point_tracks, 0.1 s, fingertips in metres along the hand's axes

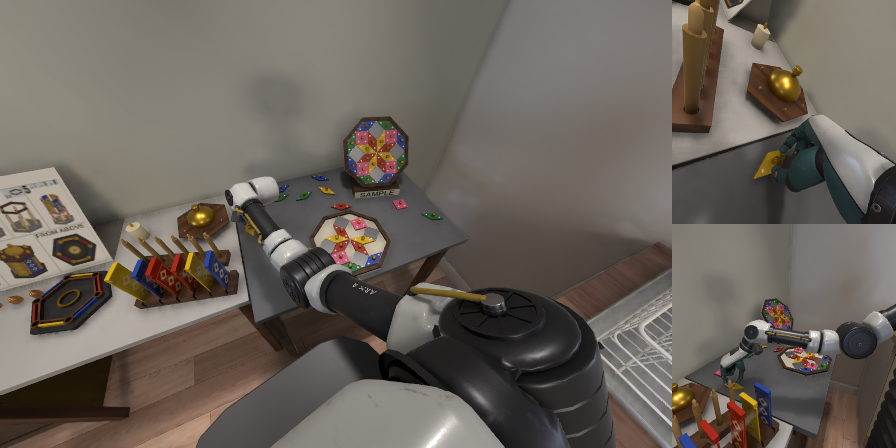R -314 0 802, -5 63 77, -89 -38 25, 11, tips 15 28 124, 15 65 126, 6 43 74, -10 40 66, -22 39 59. Base. Camera 1433, 2 -64 -76
0: (237.6, 198.9, 0.709)
1: (250.6, 224.6, 0.798)
2: (243.8, 221.3, 0.806)
3 thumb: (0.015, 0.028, 0.124)
4 index: (0.015, 0.065, 0.126)
5 middle: (0.006, 0.043, 0.074)
6 ring: (-0.010, 0.040, 0.066)
7 little: (-0.022, 0.039, 0.059)
base: (0.000, 0.000, 0.000)

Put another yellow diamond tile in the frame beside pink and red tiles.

0: (238.0, 200.3, 0.714)
1: (250.1, 225.2, 0.804)
2: (244.8, 222.7, 0.810)
3 thumb: (0.015, 0.032, 0.124)
4 index: (0.016, 0.058, 0.126)
5 middle: (0.006, 0.044, 0.075)
7 little: (-0.021, 0.039, 0.059)
